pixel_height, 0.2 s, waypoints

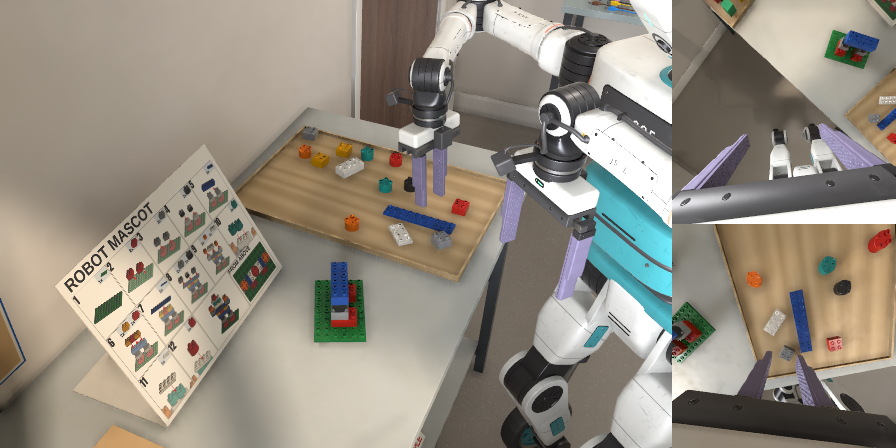R 189 879 1188, 7 99 -9, 74 1 67, 44. L 297 724 811, 0 100 0, -42 0 91, 128. Base. Camera 1001, 0 63 78, 100 0 0

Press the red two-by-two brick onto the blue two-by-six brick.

R443186114499485498500 L534260277500500500500 B500500500
